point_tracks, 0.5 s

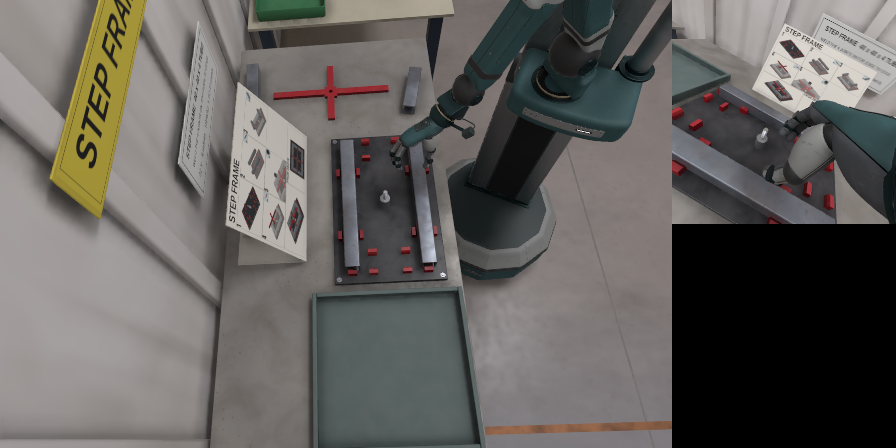R 203 -157 1214, 3 69 72, -100 4 0, 53, tips 15 13 124, 21 81 125, 4 82 125. Base. Camera 2040, -7 -42 -90
0: (416.4, 125.5, 1.127)
1: (425.7, 163.2, 1.214)
2: (397.9, 164.3, 1.214)
3: (0.015, 0.013, 0.124)
4: (0.021, 0.081, 0.125)
5: (0.004, 0.082, 0.125)
base: (0.000, 0.000, 0.000)

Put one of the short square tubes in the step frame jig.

0: (385.6, 101.3, 1.158)
1: (392.1, 134.1, 1.263)
2: (365.7, 134.2, 1.257)
5: (0.004, 0.081, 0.125)
